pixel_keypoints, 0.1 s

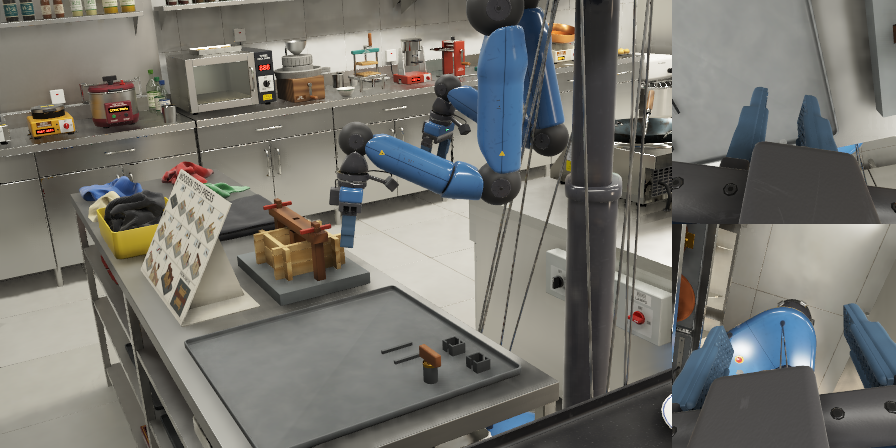R 281 -182 2169, -14 88 45, 60 -29 75, 94. L 25 35 1646, -8 97 24, 3 -24 97, 28. Base. Camera 719, -7 -95 -31

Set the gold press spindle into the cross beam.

R603348500 L521460465521537467517546466 B500500500
